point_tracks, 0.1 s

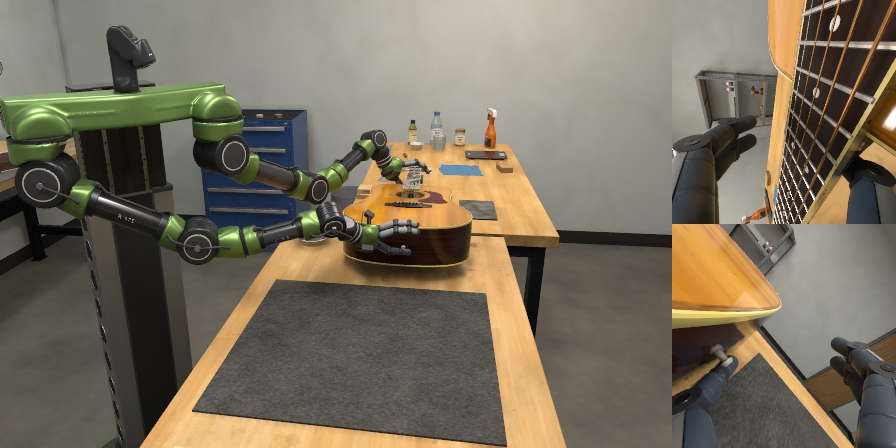R 203 45 1567, 100 8 4, 8 -56 -82, 102, tips 0 -60 146, 12 59 147, -12 59 147. L 317 -164 2116, 93 34 15, -37 87 33, 60, tips 0 39 146, 12 -38 147, -12 -37 147. Camera 741, -2 -94 -34
0: (365.3, 236.2, 1.562)
1: (404.7, 251.0, 1.617)
2: (412.7, 227.1, 1.517)
3: (0.000, -0.060, 0.146)
4: (0.012, 0.059, 0.147)
5: (-0.012, 0.059, 0.147)
10: (390.6, 167.3, 2.099)
11: (415.7, 188.3, 2.129)
12: (424.7, 169.2, 2.103)
13: (0.000, 0.039, 0.146)
14: (0.012, -0.038, 0.147)
15: (-0.012, -0.037, 0.147)

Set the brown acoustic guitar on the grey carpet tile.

0: (364.9, 222.1, 1.553)
1: (404.5, 236.3, 1.611)
2: (412.7, 212.6, 1.507)
3: (0.000, -0.061, 0.146)
10: (391.0, 157.7, 2.081)
11: (416.9, 177.4, 2.109)
12: (424.4, 161.6, 2.089)
13: (0.000, 0.033, 0.145)
15: (-0.012, -0.038, 0.147)
